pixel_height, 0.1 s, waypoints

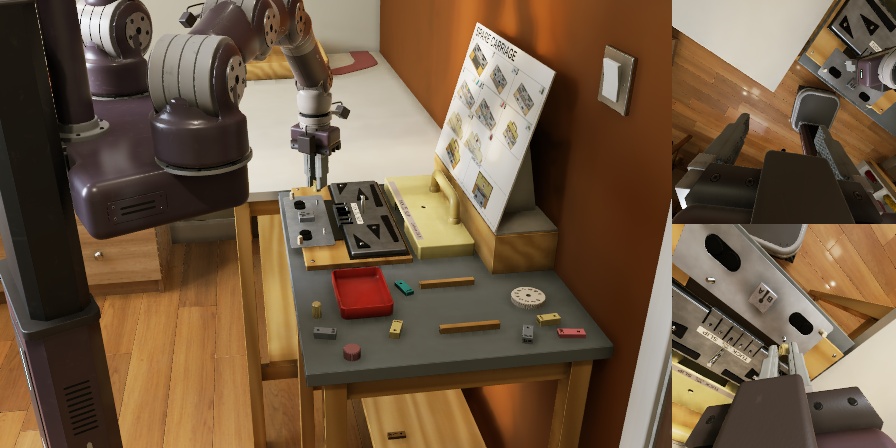R -49 613 1440, 0 100 0, -87 0 50, 15. L -233 408 1528, 0 100 0, 52 0 -85, 94. Base. Camera 688, -1 45 90, 100 1 0

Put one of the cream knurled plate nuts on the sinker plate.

R316189054500501500494 L228076279500500500500 B499500500
